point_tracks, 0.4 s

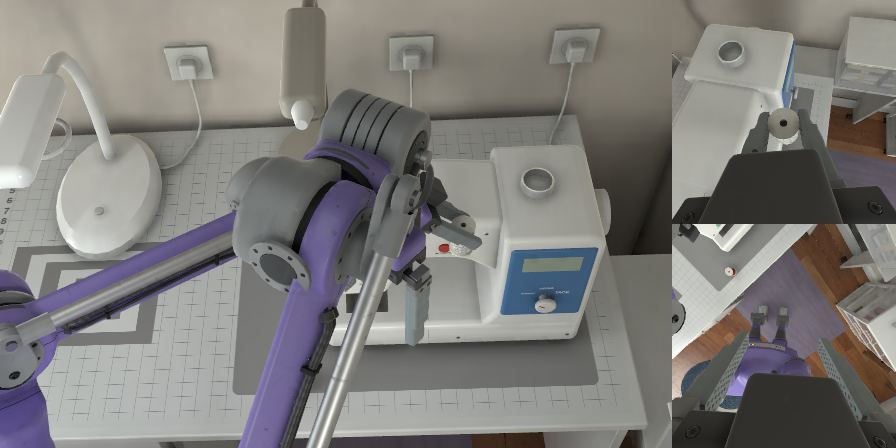R 43 80 858, 6 60 80, 71 54 -46, 80. L 175 8 1169, 68 29 67, 27 76 -60, 31. Camera 1314, -6 -60 -80
0: (376.5, 232.0, 0.762)
1: (342.9, 275.2, 0.881)
2: (417.0, 334.1, 0.835)
10: (409.6, 201.7, 1.088)
11: (472.2, 243.5, 1.153)
12: (458.5, 214.5, 1.184)

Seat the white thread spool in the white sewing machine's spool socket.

0: (376.5, 231.8, 0.762)
1: (342.8, 275.0, 0.881)
2: (416.9, 334.0, 0.835)
10: (463.1, 155.8, 1.110)
11: (515.7, 186.4, 1.189)
12: (508.7, 176.1, 1.201)
